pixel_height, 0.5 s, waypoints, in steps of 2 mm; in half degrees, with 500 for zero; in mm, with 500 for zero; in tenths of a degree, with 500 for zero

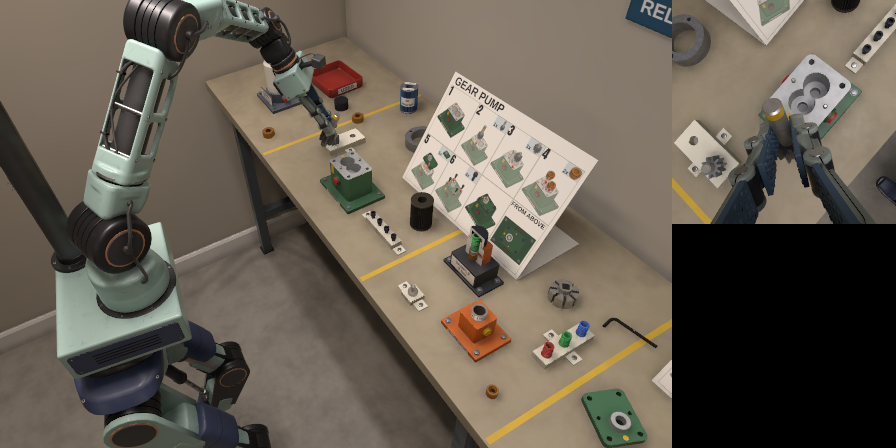R -68 765 1109, 45 89 -4, -10 0 -99, 15. Base. Camera 1805, -5 71 71, 100 6 0

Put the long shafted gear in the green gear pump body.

R337129520504442472485
